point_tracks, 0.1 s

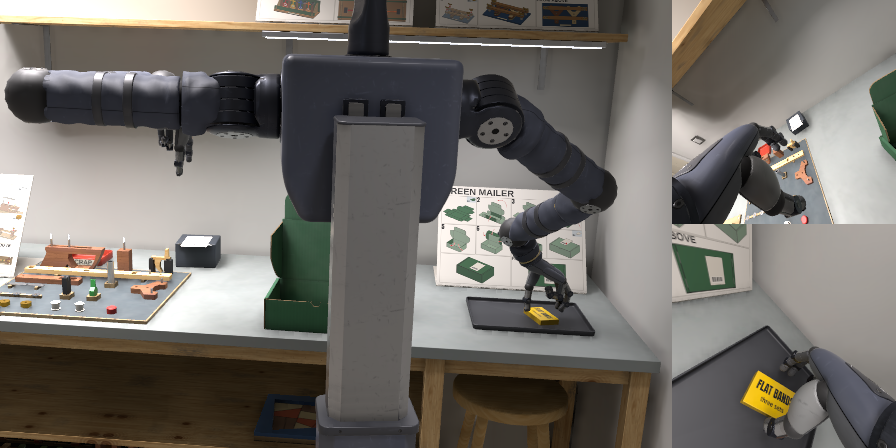R 523 206 1848, -4 97 23, 98 0 18, 71, tips 15 4 124, 24 90 126, 6 90 125, -10 40 66, -22 39 60. L -349 -138 1667, -5 92 40, 4 40 -91, 76, tips 16 -1 124, 24 -92 125, 7 -92 125, -10 -41 66, -21 -39 60. Base. Camera 1504, 3 -97 -23
0: (547.9, 259.0, 1.820)
1: (526.0, 305.3, 1.840)
2: (559.8, 304.4, 1.856)
3: (0.015, 0.004, 0.124)
4: (0.024, 0.090, 0.126)
5: (0.006, 0.090, 0.125)
6: (-0.010, 0.040, 0.066)
7: (-0.022, 0.039, 0.060)
10: (179.0, 110.5, 1.619)
11: (177.9, 169.1, 1.623)
12: (184.2, 155.4, 1.711)
13: (0.016, -0.001, 0.124)
14: (0.024, -0.092, 0.125)
15: (0.007, -0.092, 0.125)
16: (-0.010, -0.041, 0.066)
17: (-0.021, -0.039, 0.060)
base: (0.000, 0.000, 0.000)

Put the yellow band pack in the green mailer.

0: (547.5, 266.1, 1.824)
1: (525.7, 312.1, 1.845)
2: (559.8, 311.2, 1.859)
7: (-0.021, 0.039, 0.059)
10: (178.9, 110.5, 1.618)
11: (177.7, 169.2, 1.623)
12: (184.1, 155.4, 1.710)
13: (0.016, -0.002, 0.124)
15: (0.006, -0.093, 0.125)
16: (-0.010, -0.040, 0.065)
